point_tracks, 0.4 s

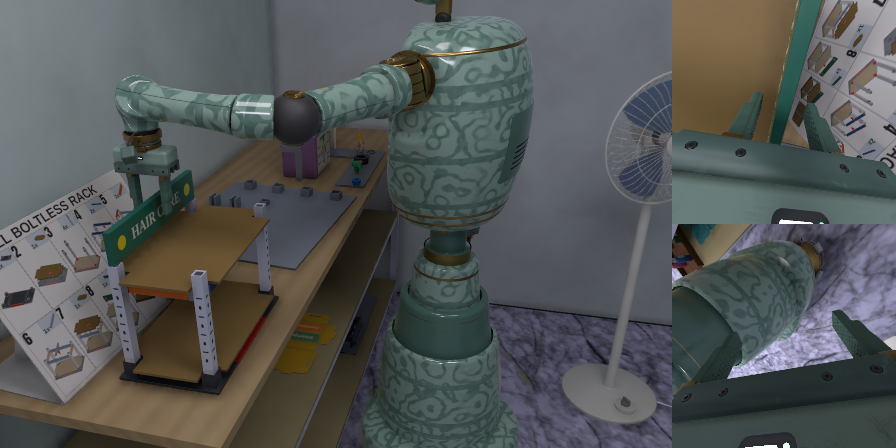R 406 99 2062, -23 97 -2, 44 12 89, 110. L -356 -35 1214, 1 91 42, -97 -10 23, 50. Base. Camera 1566, -2 -91 -42
0: (466.1, 217.6, 2.064)
1: (452.7, 251.3, 2.004)
2: (463.0, 254.4, 2.120)
10: (143.4, 146.0, 1.164)
11: (135.6, 203.6, 1.222)
12: (168.3, 206.9, 1.206)
base: (0.000, 0.000, 0.000)

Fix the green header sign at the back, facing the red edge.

0: (466.1, 217.6, 2.065)
1: (452.7, 251.4, 2.004)
2: (463.0, 254.5, 2.120)
10: (142.1, 122.5, 1.143)
11: (134.1, 182.3, 1.201)
12: (167.5, 185.1, 1.186)
